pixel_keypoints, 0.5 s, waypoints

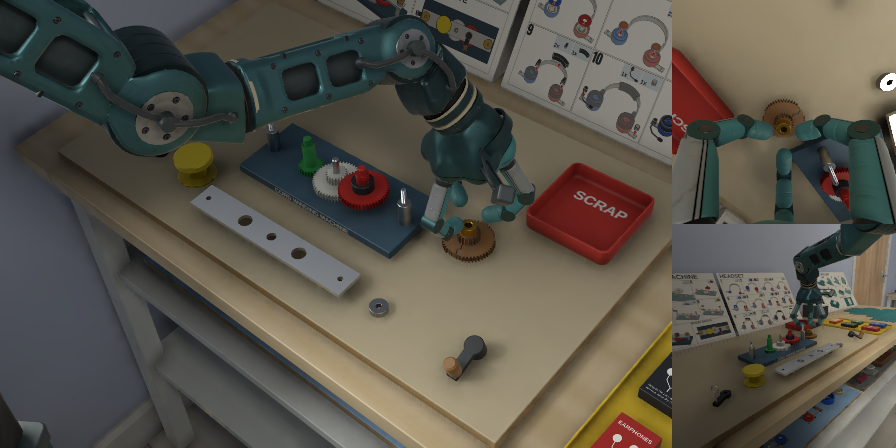R 150 -7 1143, 10 68 72, -97 -9 21, 30, tips 0 -23 137, 20 11 137, -20 12 137. Base. Camera 894, -9 -68 -72

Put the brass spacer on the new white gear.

R630397516654513514607507515t500500500i500500500m500500500 B500500500
